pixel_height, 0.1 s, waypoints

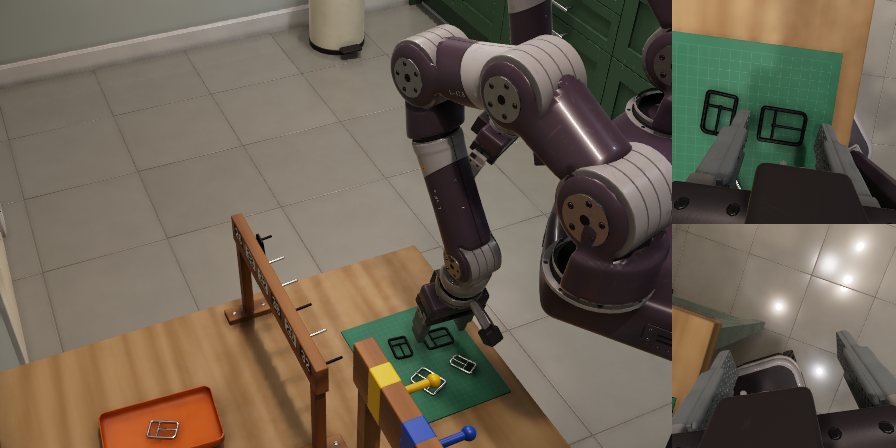R 250 916 1232, -29 93 22, 60 0 80, 94. L 163 1007 932, -10 95 29, 94 0 34, 62. Base. Camera 1043, 0 65 76, 100 0 0

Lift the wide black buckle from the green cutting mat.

R475168127500499501500 L436330021500499501500 B500501500
